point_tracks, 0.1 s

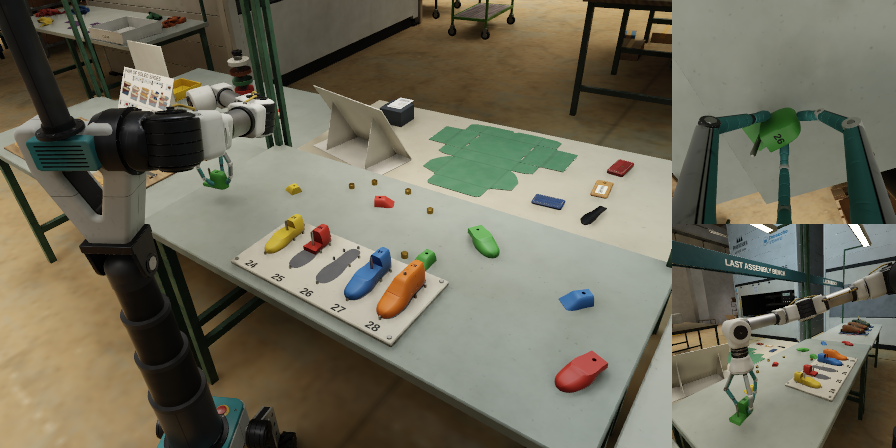R -400 -153 1823, 10 82 57, -3 58 -82, 46, tips 0 -30 199, 24 14 199, -26 16 199. Base. Camera 954, -10 -82 -57
0: (211.9, 147.8, 1.755)
1: (221.8, 174.1, 1.850)
2: (217.8, 183.7, 1.796)
3: (0.000, -0.030, 0.199)
4: (0.024, 0.014, 0.199)
5: (-0.026, 0.016, 0.199)
base: (0.000, 0.000, 0.000)

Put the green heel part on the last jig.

0: (226.0, 146.0, 1.690)
1: (233.5, 174.6, 1.780)
2: (233.7, 181.9, 1.738)
3: (0.000, -0.016, 0.196)
4: (0.008, 0.005, 0.194)
5: (-0.010, 0.004, 0.194)
